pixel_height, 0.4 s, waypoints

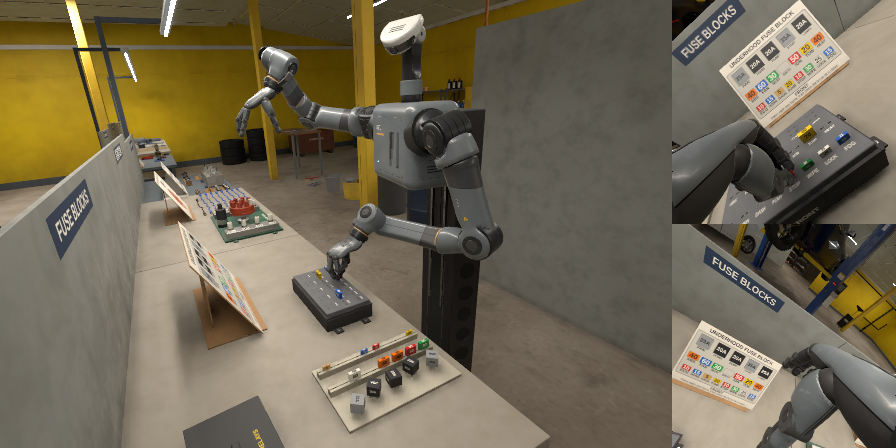R -251 79 1164, 0 100 0, -96 0 -28, 96, tips 17 -13 122, 29 106 123, 6 107 125, -18 107 121. L -28 544 1032, -10 99 -4, 89 11 45, 0, tips 16 -40 122, 24 -55 125, 6 -54 124, -14 -43 56. Base. Camera 626, -2 33 94, 100 6 0

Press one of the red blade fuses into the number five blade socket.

R259130547 L337277070500500500500t509457471i498526486m500523485r500500500
